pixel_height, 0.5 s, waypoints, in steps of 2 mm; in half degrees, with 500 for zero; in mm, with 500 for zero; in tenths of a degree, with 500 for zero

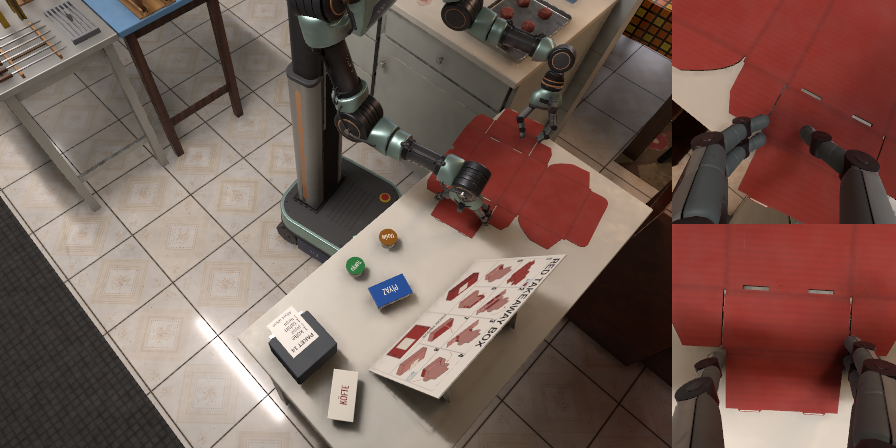R 373 1168 716, 17 95 26, 87 -2 -49, 126, tips 0 -75 146, 12 74 147, -12 75 147. L 618 1160 976, -13 90 -43, -98 -5 19, 35, tips 0 26 146, 12 -24 147, -12 -28 147. Base. Camera 2024, 1 87 49, 100 -1 0

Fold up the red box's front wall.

R470196448502501498500t500500500i500500500m500499500 L529121456496511490498t500500500i500500500m500504500 B500500500
